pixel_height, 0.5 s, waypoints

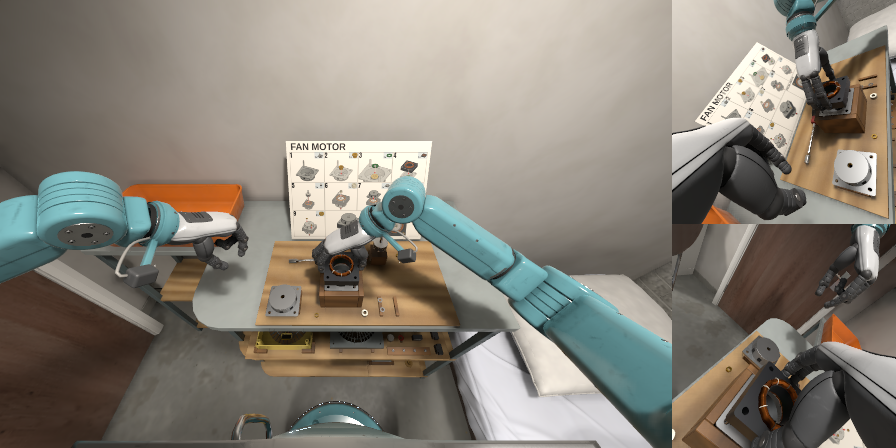R 13 451 285, 0 100 1, -100 0 2, 73, tips 15 4 124, 24 92 125, 7 92 125. L -207 372 255, 0 100 0, -64 0 -77, 12, tips 15 -27 125, 15 -66 126, 6 -43 74. Base. Head 0 47. Camera 575, 0 73 68, 100 0 0

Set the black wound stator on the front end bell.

R341268112500500500485t502542493i499478499m499479497 L231256202500500500501t500500500i500500500m500500500 B500500500 E501500
